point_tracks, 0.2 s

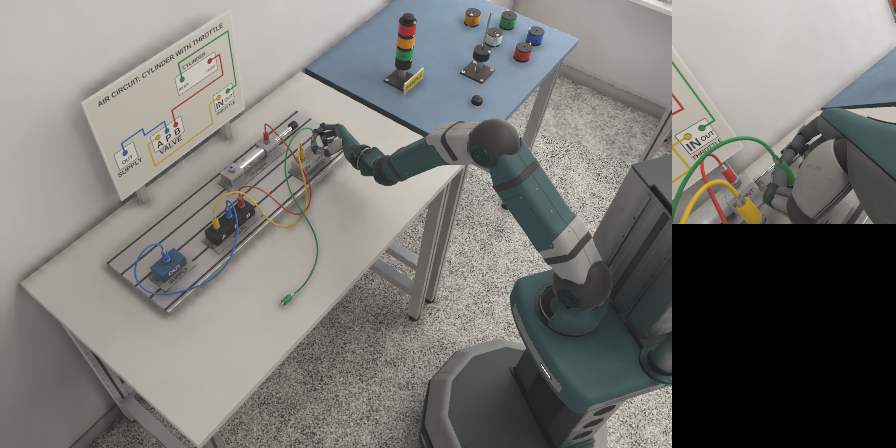R -67 -215 1639, -96 9 27, 7 -83 55, 2, tips 20 34 106, 19 57 108, 7 45 63. Base. Camera 2095, 0 -61 -79
0: (354.0, 134.7, 1.608)
1: (309.0, 143.7, 1.634)
2: (309.8, 137.3, 1.645)
3: (0.020, 0.034, 0.106)
4: (0.019, 0.057, 0.108)
5: (0.007, 0.045, 0.063)
base: (0.000, 0.000, 0.000)

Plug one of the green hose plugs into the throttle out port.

0: (353.8, 138.9, 1.618)
1: (309.2, 147.6, 1.645)
2: (309.9, 141.6, 1.655)
3: (0.021, 0.056, 0.092)
4: (0.024, 0.035, 0.092)
